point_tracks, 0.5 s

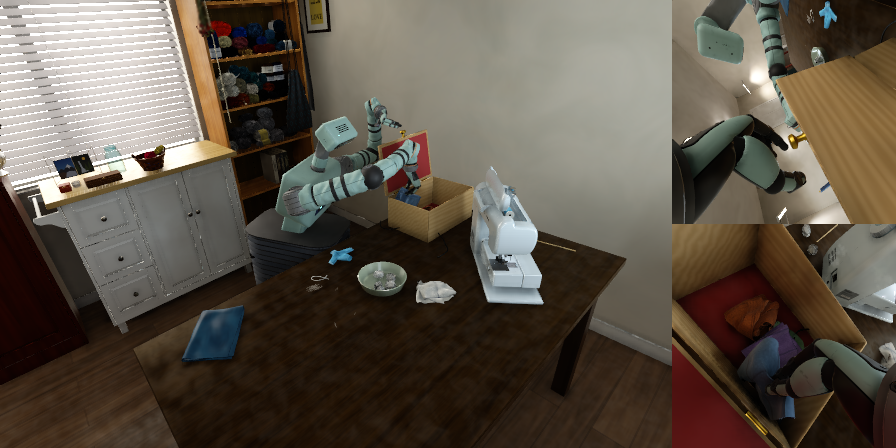R 325 -146 1677, -32 57 76, 62 73 -28, 0, tips 16 30 107, 17 43 106, 3 40 107. L 290 -459 1732, 85 47 -25, 43 -35 83, 22, tips 13 -15 104, 13 -63 105, 5 -37 62. Base. Camera 845, -8 -88 -47
0: (419.8, 173.0, 1.586)
1: (405.3, 189.2, 1.680)
2: (408.3, 192.3, 1.674)
3: (0.016, 0.030, 0.107)
4: (0.017, 0.043, 0.106)
5: (0.003, 0.040, 0.107)
10: (374.5, 114.9, 1.762)
11: (398.2, 124.4, 1.750)
12: (395.6, 125.6, 1.715)
13: (0.013, -0.015, 0.104)
14: (0.013, -0.063, 0.105)
15: (0.005, -0.037, 0.062)
base: (0.000, 0.000, 0.000)

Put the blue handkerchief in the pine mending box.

0: (419.0, 179.0, 1.596)
1: (405.2, 195.7, 1.688)
2: (408.3, 198.7, 1.681)
3: (0.014, 0.048, 0.101)
4: (0.017, 0.032, 0.102)
5: (0.004, 0.034, 0.103)
